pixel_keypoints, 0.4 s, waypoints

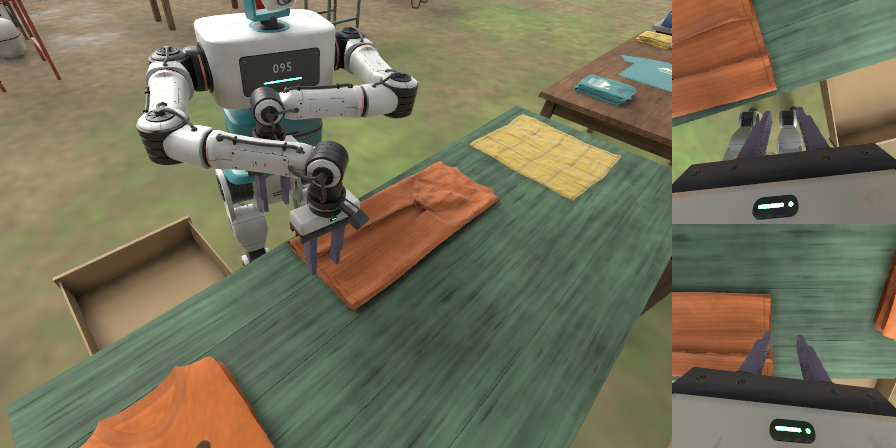R -27 83 763, -5 70 71, -83 36 -42, 47. L -155 -56 895, -6 71 71, -83 36 -42, 47. Base. Camera 1544, 4 -70 -71

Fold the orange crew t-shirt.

R488498500499546500473565500 L434407501426472500449460500 B521501582
